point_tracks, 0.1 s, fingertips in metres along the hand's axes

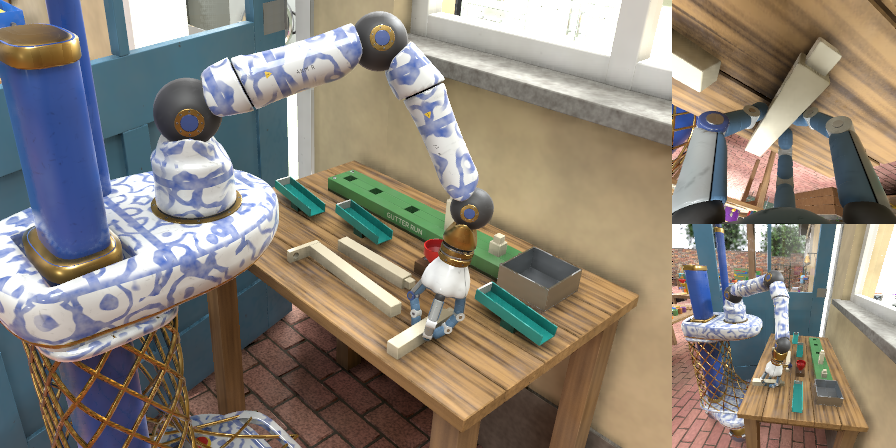R 174 198 1256, -25 90 36, 65 43 -62, 25, tips 0 -29 147, 12 10 145, -14 11 144. Base. Camera 800, 1 -88 -48
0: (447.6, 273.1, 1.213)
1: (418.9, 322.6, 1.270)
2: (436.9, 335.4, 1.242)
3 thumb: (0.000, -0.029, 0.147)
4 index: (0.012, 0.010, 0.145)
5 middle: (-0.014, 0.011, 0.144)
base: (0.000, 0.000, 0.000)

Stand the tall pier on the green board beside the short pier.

0: (447.8, 271.3, 1.211)
1: (421.2, 322.5, 1.265)
2: (434.9, 332.2, 1.244)
3 thumb: (0.000, 0.006, 0.128)
4 index: (-0.020, -0.012, 0.116)
5 middle: (0.016, -0.009, 0.118)
